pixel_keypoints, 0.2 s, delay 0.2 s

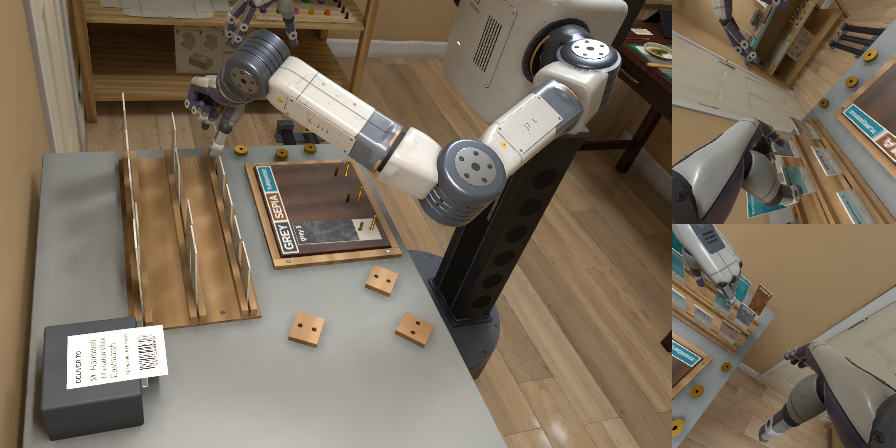R -137 -349 1154, -17 73 67, -94 8 -33, 96, tips 15 -12 123, 21 106 124, 4 106 125, -13 107 122, -28 104 102. L -210 -146 1008, -44 72 53, 29 68 -68, 42, tips 15 -7 124, 15 -86 125, 6 -44 74, -10 -40 66, -22 -38 59. Camera 731, 17 -73 -67

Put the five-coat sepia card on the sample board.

R434138500 L375261540324345505320313504t500500500i500500500m500500500r500500500l500500500
